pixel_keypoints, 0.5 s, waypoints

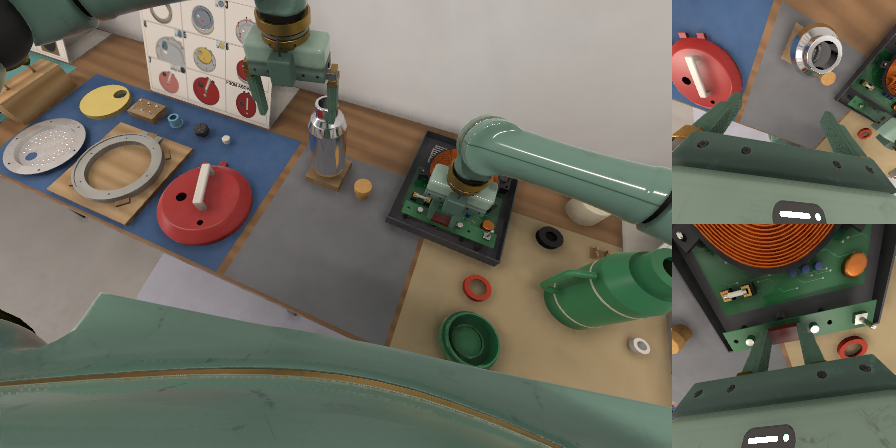R 225 -15 601, 0 49 87, 90 38 -21, 37. L -66 -193 484, 0 47 88, 98 16 -9, 110. Base. Camera 586, 0 -47 -88

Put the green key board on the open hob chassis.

R625441518599488509608494522 L450219500
